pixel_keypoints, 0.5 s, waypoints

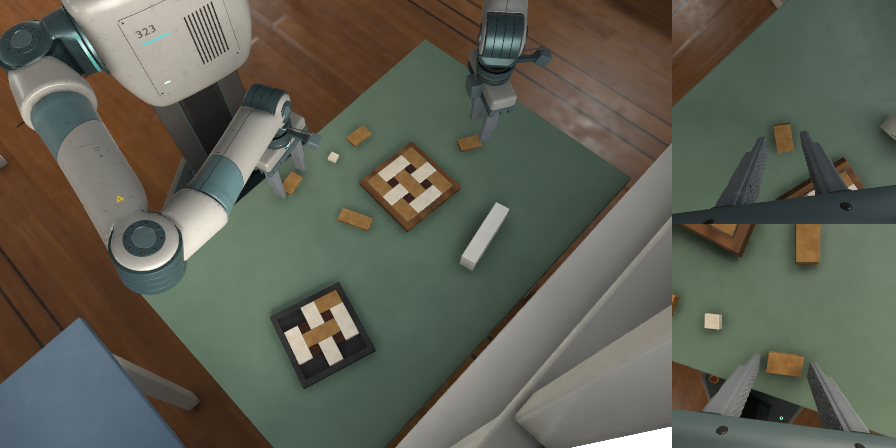R -101 -99 1239, 9 42 90, -54 78 -31, 65. L 306 -209 1198, 9 42 90, 22 87 -43, 45. Base. Camera 1096, -8 -42 -90

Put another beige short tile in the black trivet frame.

R444390505464412505442456505 L651297500 B500500500
